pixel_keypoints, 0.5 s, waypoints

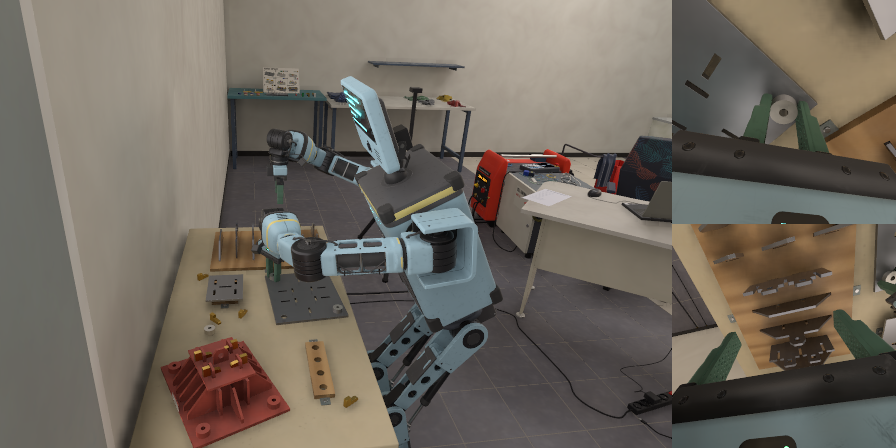R -210 -107 1743, -6 92 39, 17 39 -90, 110. L -211 175 1595, -5 92 39, -70 -31 64, 29. Base. Camera 1677, 5 -92 -40

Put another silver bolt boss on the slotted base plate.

R443409500 L437530501432571504443583498 B500500500
